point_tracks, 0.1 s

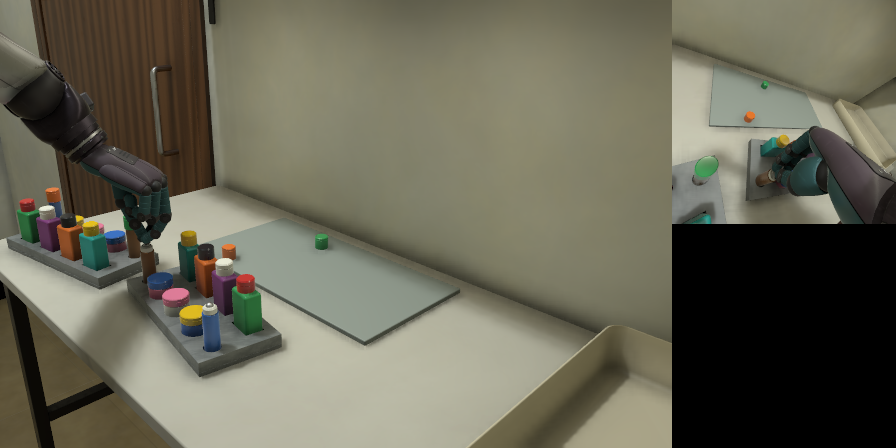R -274 12 872, -1 93 37, 100 -3 9, 0, tips 15 44 124, 24 51 126, 6 50 125, -10 41 60, -22 41 54. Base. Camera 430, 1 -93 -37
0: (134.2, 150.2, 0.827)
1: (136.6, 231.9, 0.871)
2: (150.9, 231.5, 0.873)
3: (0.015, 0.044, 0.124)
4: (0.024, 0.051, 0.126)
5: (0.006, 0.050, 0.125)
6: (-0.010, 0.041, 0.060)
7: (-0.022, 0.041, 0.054)
base: (0.000, 0.000, 0.000)

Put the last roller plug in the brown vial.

0: (134.1, 148.3, 0.827)
1: (136.4, 230.1, 0.871)
2: (150.9, 229.7, 0.872)
3: (0.016, 0.053, 0.121)
4: (0.022, 0.045, 0.124)
5: (0.006, 0.046, 0.123)
7: (-0.021, 0.041, 0.055)
